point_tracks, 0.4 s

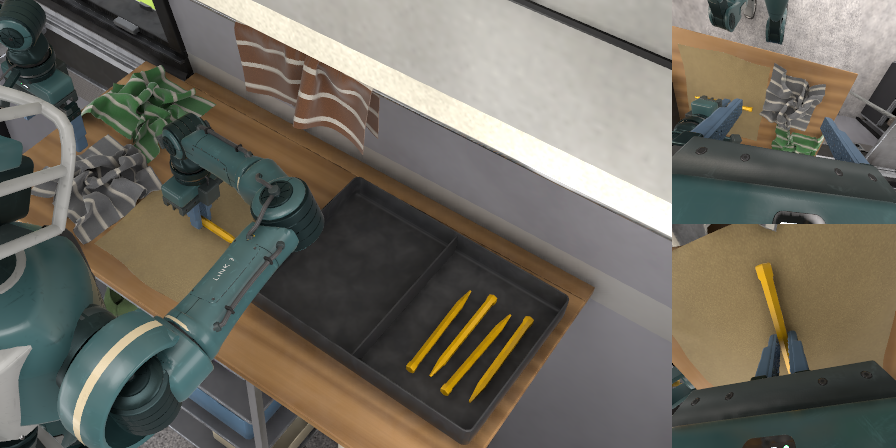R -242 -11 1646, 0 62 78, 62 -62 49, 13. L -453 -156 1475, 0 63 78, -80 -47 38, 110. Base. Camera 1290, 0 -63 -78
0: (191.7, 171.9, 1.552)
1: (193.4, 222.3, 1.637)
2: (206.1, 211.1, 1.654)
10: (34.1, 69.1, 1.382)
11: (25.9, 108.8, 1.500)
12: (81.3, 143.3, 1.451)
base: (0.000, 0.000, 0.000)

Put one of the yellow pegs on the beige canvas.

0: (192.3, 176.4, 1.560)
1: (194.8, 225.7, 1.646)
2: (205.9, 215.8, 1.660)
